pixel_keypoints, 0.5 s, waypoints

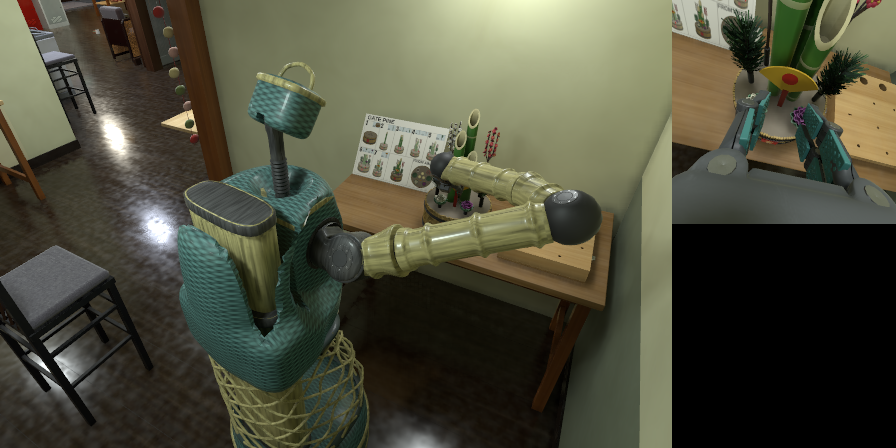R 418 -134 1526, 37 19 91, 87 28 -41, 46. Base. Camera 1020, -3 -80 -59

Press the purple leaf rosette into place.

R611412467603425472626433467 B500500500
